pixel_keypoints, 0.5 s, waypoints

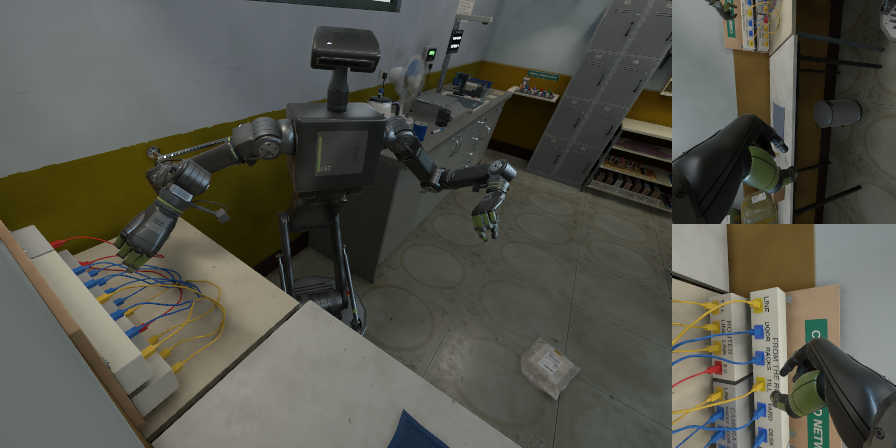R -442 84 671, -69 60 40, 2 58 -82, 13, tips 15 27 124, 15 67 126, 7 43 74, -10 40 66, -21 39 59. L 485 38 958, 21 98 -6, 92 -18 36, 12, tips 16 -28 125, 15 -66 126, 6 -44 74, -10 -41 66, -21 -39 59. Base. Camera 763, 9 -80 -59

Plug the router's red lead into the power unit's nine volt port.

R325507503305545508296563500t499500500i500501499m500500500r500500500l500500500 L642462500654515498648518502t500500500i500500500m500500500r500500500l499500499 B498498507
